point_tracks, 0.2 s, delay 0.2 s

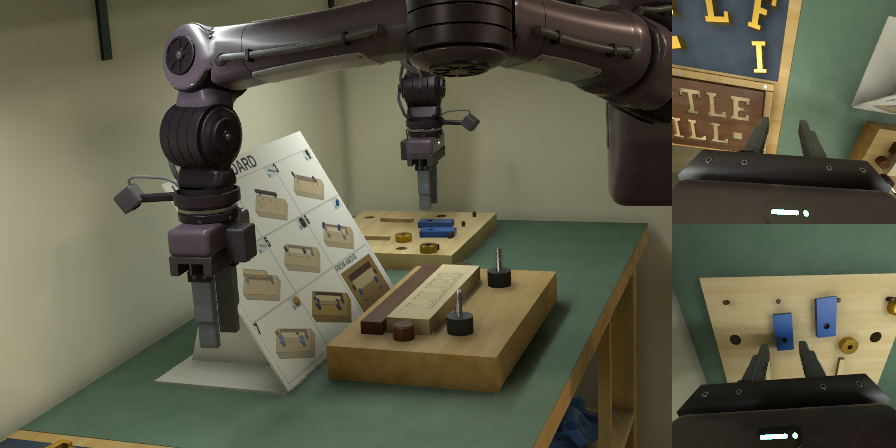R 172 -45 2079, 6 97 22, -30 23 -92, 42. L -124 111 1195, 7 97 22, 30 -23 93, 42. Base. Camera 514, -6 -97 -22
0: (424.6, 134.7, 2.052)
1: (431.2, 195.2, 2.107)
2: (423.7, 202.3, 2.050)
10: (208.2, 217.9, 1.169)
11: (229.7, 318.4, 1.224)
12: (206.7, 336.8, 1.167)
base: (0.000, 0.000, 0.000)

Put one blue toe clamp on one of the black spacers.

0: (424.9, 137.5, 2.051)
1: (431.5, 197.9, 2.106)
2: (424.0, 205.1, 2.049)
10: (208.1, 218.0, 1.169)
11: (229.8, 318.5, 1.224)
12: (206.7, 337.0, 1.167)
